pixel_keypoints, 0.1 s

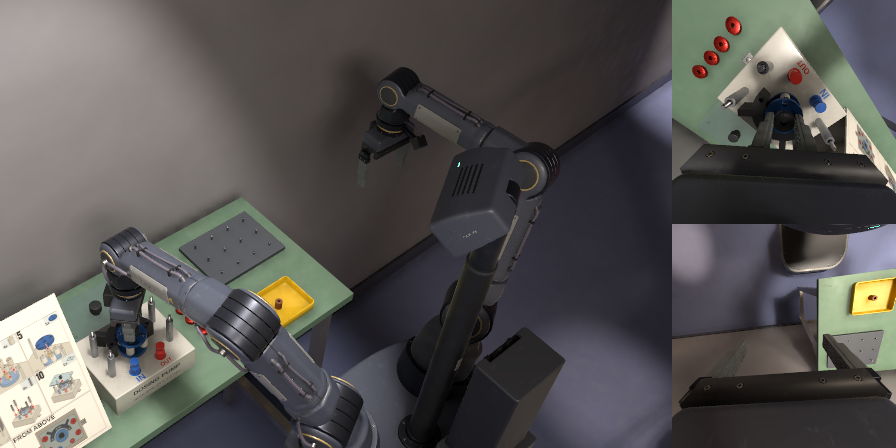R 100 -118 1868, -12 70 70, -73 42 -54, 110. L -398 203 1653, -12 70 71, -5 71 -71, 28. Base. Camera 1479, 12 -70 -71

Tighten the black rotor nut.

R553356500 L293594500293658506300648494 B500500500
